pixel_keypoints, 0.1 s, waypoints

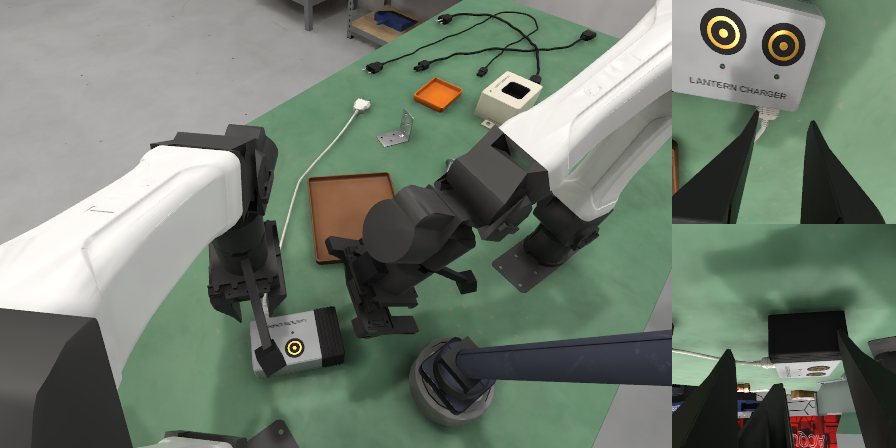R 37 115 526, -62 56 55, 29 82 -50, 75. L -108 118 504, -9 51 85, -98 13 -18, 36. Camera 539, 3 -60 -80

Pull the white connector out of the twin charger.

R590557500515576500538671500 L407578501397637501439626501
